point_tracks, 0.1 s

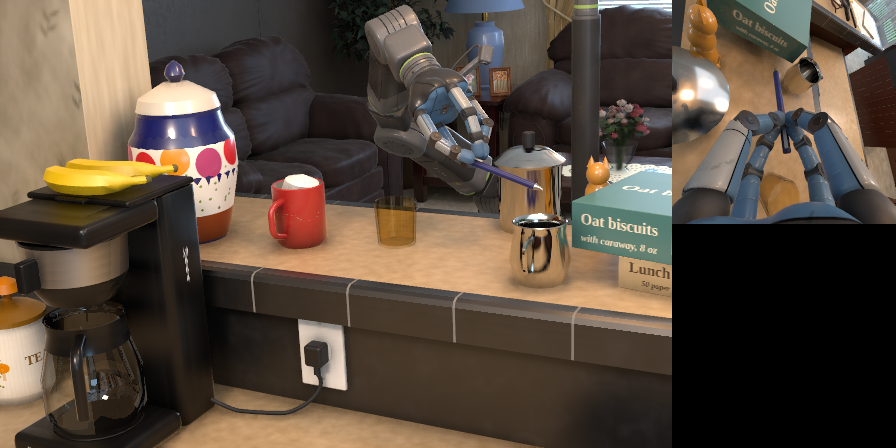R 199 -102 1446, 43 76 -49, -89 27 -37, 5, tips 0 -8 146, 9 1 146, 2 13 146, -14 -2 147. Camera 456, -6 -96 -28
0: (434.1, 92.9, 1.504)
1: (481.7, 149.4, 1.450)
2: (466.8, 153.7, 1.441)
3: (0.000, -0.008, 0.146)
4: (0.009, 0.001, 0.146)
5: (0.002, 0.013, 0.146)
6: (-0.014, -0.002, 0.147)

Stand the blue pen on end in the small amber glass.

0: (429.2, 80.6, 1.519)
1: (466.0, 140.0, 1.460)
2: (454.3, 140.5, 1.451)
3: (0.000, -0.007, 0.145)
4: (0.005, 0.001, 0.144)
5: (0.000, 0.008, 0.145)
6: (-0.009, 0.000, 0.145)
